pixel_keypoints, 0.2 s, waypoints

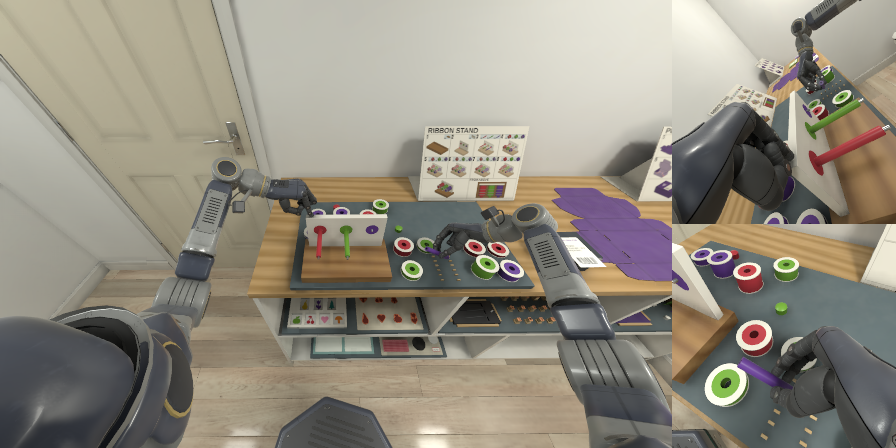R 320 85 689, -52 76 38, -20 -55 81, 8, tips 14 35 125, 24 57 126, 6 58 125, -10 42 56, -22 41 51. L -78 -30 655, 44 60 67, -89 37 25, 0, tips 21 -44 80, 17 -51 125, 6 -44 74, -10 -40 66, -22 -39 60. Base. Head 14 45. Camera 629, 0 -70 -71

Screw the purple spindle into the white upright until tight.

R627493507600540492597535483t503523491i498487495m499489495r500502499l500500500 L451446517471490515476486515t500499501i500500499m500500500r500500500l500500500 B500500500
